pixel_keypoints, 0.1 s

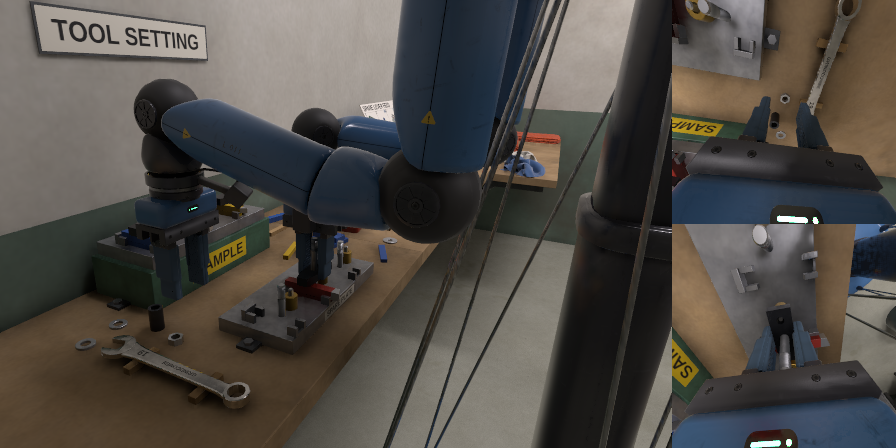R -36 74 740, -3 95 33, 90 17 -41, 27. L -204 78 595, -3 94 33, -44 29 -85, 38. Base. Camera 375, 3 -94 -33

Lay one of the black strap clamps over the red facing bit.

R479461500462558504494570496 L341457500 B500500500
